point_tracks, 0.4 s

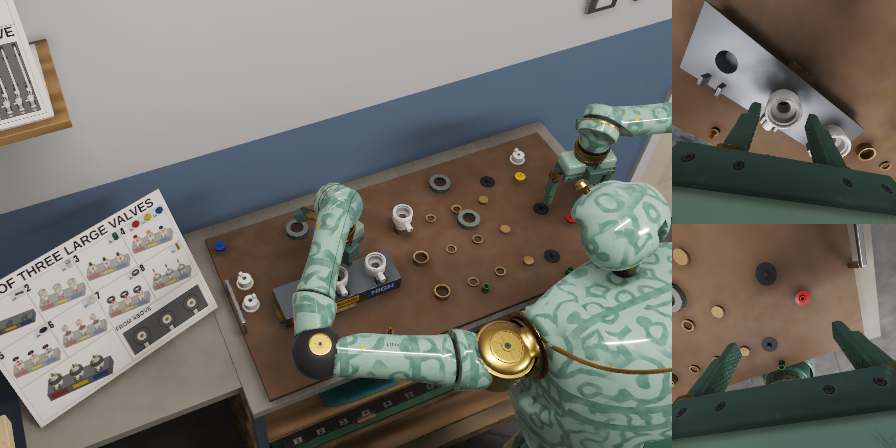R 530 -69 1612, -1 63 78, 97 -18 16, 110. L 3 96 1529, -1 63 78, 67 -57 47, 54. Base. Camera 1348, 1 -63 -78
0: (587.9, 154.4, 1.519)
1: (545.7, 197.2, 1.602)
2: (599.4, 187.3, 1.622)
10: (336.8, 233.2, 1.436)
11: (347.8, 257.8, 1.547)
12: (324.4, 278.9, 1.512)
base: (0.000, 0.000, 0.000)

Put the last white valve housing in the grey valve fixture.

0: (588.0, 154.4, 1.519)
1: (545.8, 197.2, 1.602)
2: (599.5, 187.3, 1.622)
10: (357.4, 206.4, 1.446)
11: (368.4, 231.6, 1.559)
12: (342.5, 254.3, 1.520)
